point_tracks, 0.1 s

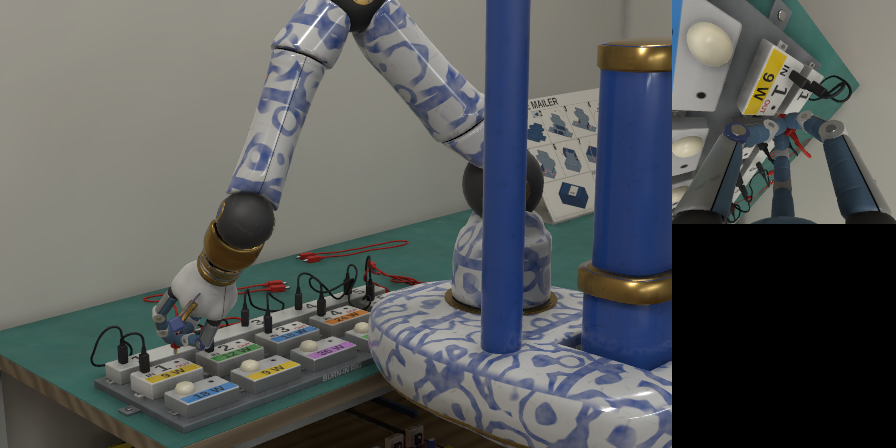R -222 158 1511, -43 65 63, -54 -74 40, 2, tips 0 -5 143, 11 3 145, -11 3 145. Base. Camera 599, -2 -97 -24
0: (208.2, 282.6, 1.435)
1: (182.3, 340.7, 1.506)
2: (174.8, 328.4, 1.515)
3: (0.000, -0.005, 0.143)
4: (0.011, 0.003, 0.145)
5: (-0.011, 0.003, 0.145)
base: (0.000, 0.000, 0.000)

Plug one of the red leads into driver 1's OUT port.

0: (208.1, 282.9, 1.435)
1: (183.8, 343.5, 1.505)
2: (173.4, 326.5, 1.517)
3: (0.000, 0.001, 0.140)
4: (-0.019, -0.006, 0.123)
5: (0.018, -0.006, 0.124)
